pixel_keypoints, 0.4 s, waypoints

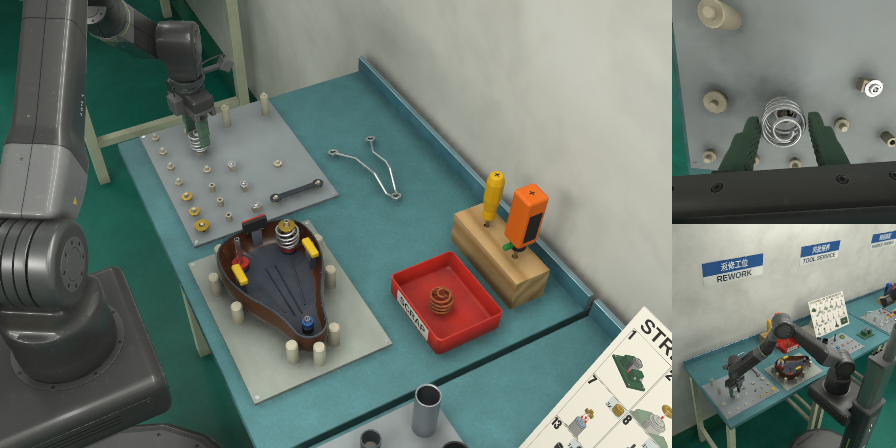R -294 -190 1525, 1 70 71, 63 55 -55, 46. Base. Camera 1002, -1 -70 -72

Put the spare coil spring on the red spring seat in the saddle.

R352290496355353493367370499 B500500500
